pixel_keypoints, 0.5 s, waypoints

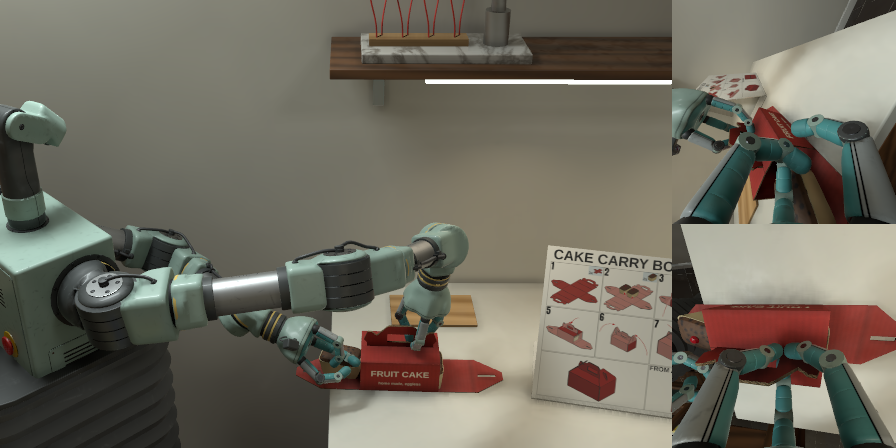R 159 231 1692, -16 81 56, 82 43 -39, 5, tips 0 -10 145, 9 4 145, -10 5 145. L 31 268 1632, 91 40 -9, -40 79 -46, 24, tips 0 18 137, -17 9 108, -20 -11 147. Base. Camera 1102, 0 -88 -48

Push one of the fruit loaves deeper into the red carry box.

R591603500574669500582675501t500500500i499502500m502498499 L461657509510713506521681507t500500500i501500500m500500500 B500500500
